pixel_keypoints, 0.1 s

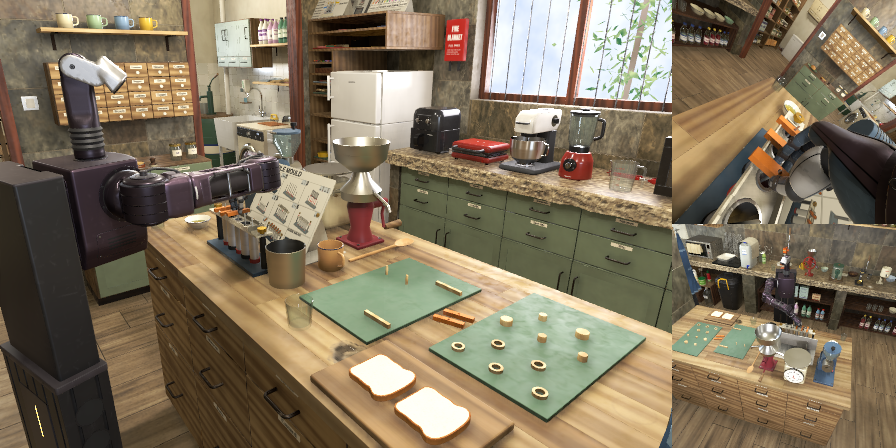R -327 -46 1561, -2 94 33, -63 -27 73, 10, tips 12 27 104, 20 49 106, 5 49 105, -9 36 47, -18 35 43. Base. Camera 1537, -1 -94 -33

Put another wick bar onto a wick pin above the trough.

R400427500403480503400478498t501511496i500494498m500495497r500500500l500500500 B500500500
